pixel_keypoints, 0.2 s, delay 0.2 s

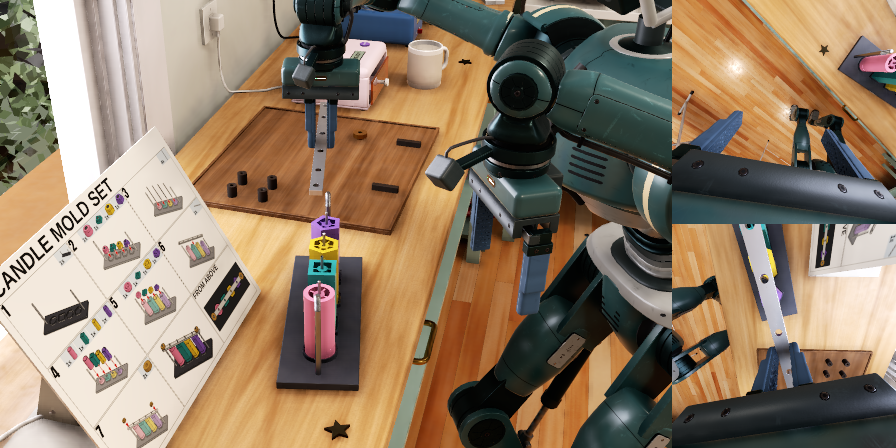R -22 -129 1309, -1 85 52, -100 -2 3, 17. L 173 47 899, 0 86 51, -25 -50 83, 110. Base. Camera 786, 0 -86 -51

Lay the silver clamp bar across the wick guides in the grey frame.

R484268402494392406474391406 L677412500641518500692619500
